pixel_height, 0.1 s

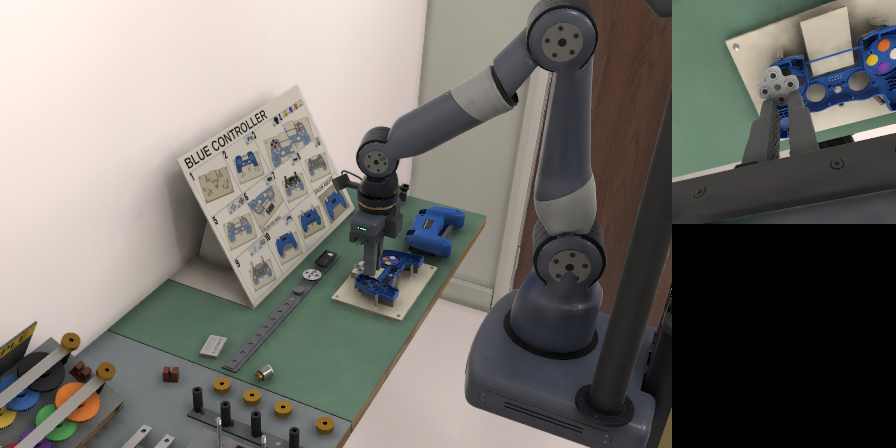R 94 786 1179, 0 100 0, 45 0 89, 11. Base. Camera 858, 2 51 86, 100 -4 0

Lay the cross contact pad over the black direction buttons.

R380265072500500499497 B500500500
